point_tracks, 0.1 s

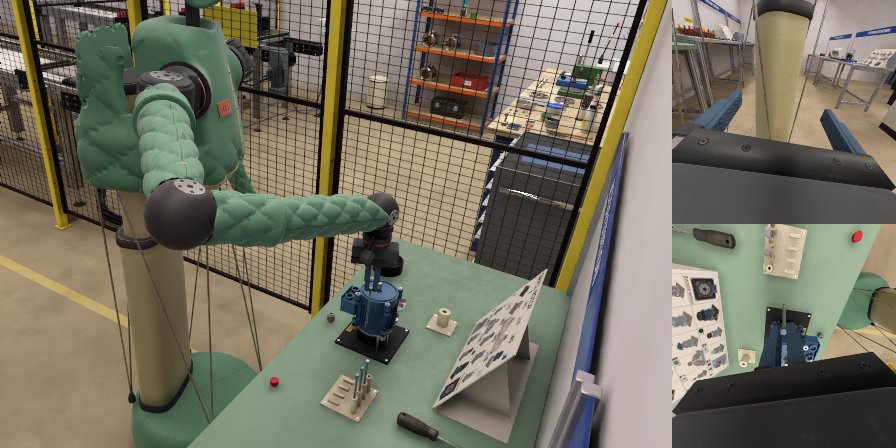R 88 154 1311, -7 88 47, -99 -11 6, 9. L -478 -7 2137, -51 34 -79, -86 -20 47, 110. Base. Camera 1036, 7 -88 -47
0: (375.2, 243.2, 1.255)
1: (375.9, 285.3, 1.310)
2: (364.4, 283.9, 1.312)
10: (237.2, 211.8, 2.231)
11: (205.9, 218.2, 2.167)
12: (230.0, 224.7, 2.106)
base: (0.000, 0.000, 0.000)

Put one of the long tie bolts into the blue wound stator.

0: (370.5, 223.2, 1.290)
1: (369.6, 264.1, 1.349)
2: (361.9, 264.5, 1.344)
10: (237.2, 211.8, 2.232)
11: (206.0, 218.2, 2.168)
12: (230.0, 224.7, 2.107)
